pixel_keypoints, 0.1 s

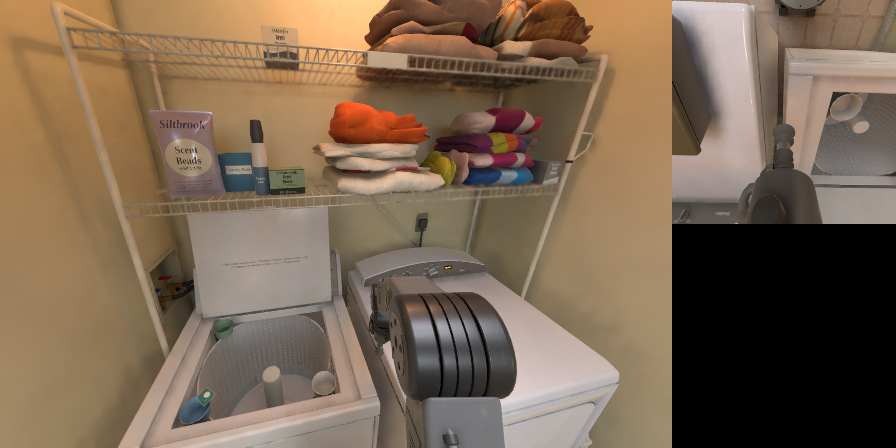R 127 375 656, -1 93 37, -89 16 -42, 40. Base. Camera 730, 0 -94 -35

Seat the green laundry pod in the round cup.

R528646499533686501517699496 B500500500
